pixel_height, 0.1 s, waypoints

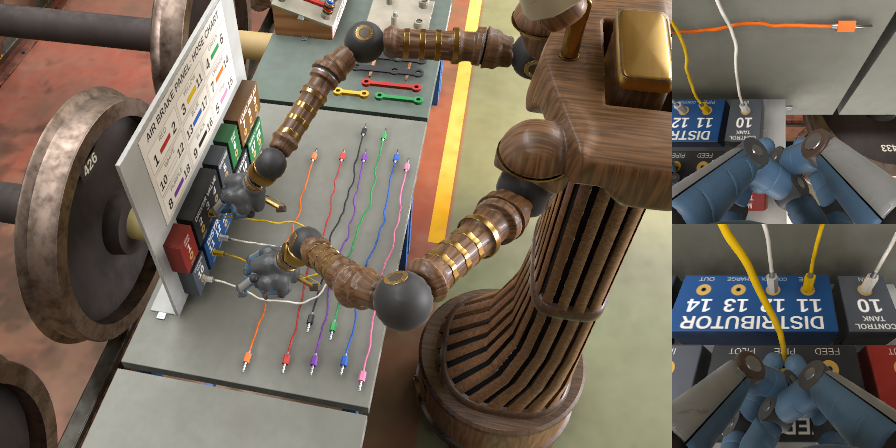R -377 1501 1298, -56 82 12, -72 -40 -57, 0, tips 0 27 133, -29 1 100, 2 14 177, -13 -1 181. L -279 1506 1038, -56 82 12, 41 40 -82, 0, tips 0 -28 135, -29 -2 100, 0 -27 179, -27 0 179. Base. Camera 1705, -3 77 64, 100 4 0

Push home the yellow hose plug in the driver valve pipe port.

R225213204500499501500t500507488i504499514m500508500r493500501 L253289199500501500500t500494486i504502513m500501500r500500501 B500500500
